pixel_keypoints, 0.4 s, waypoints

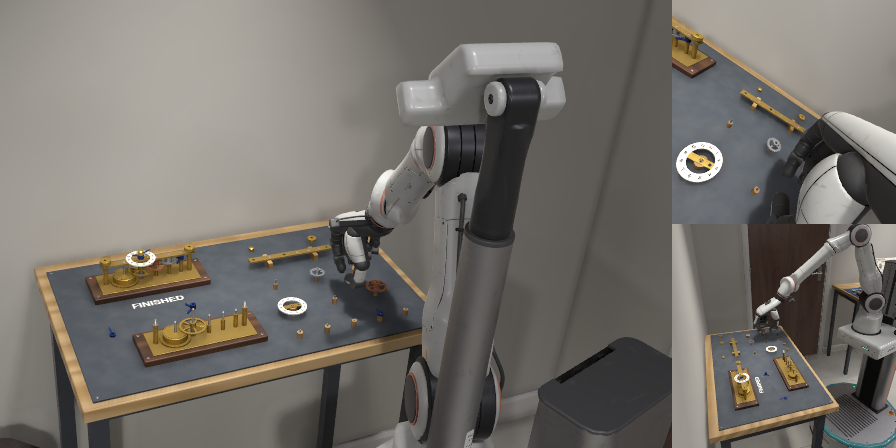R 21 111 1863, -10 87 48, -35 -49 80, 10, tips 24 43 155, 25 89 157, 9 61 105, -14 57 94, -30 55 85. Base. Camera 1067, 8 -87 -49

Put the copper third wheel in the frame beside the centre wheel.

R545503523541581523536572521t500501499i500499499m500501500r500500501l501500500 B500500500
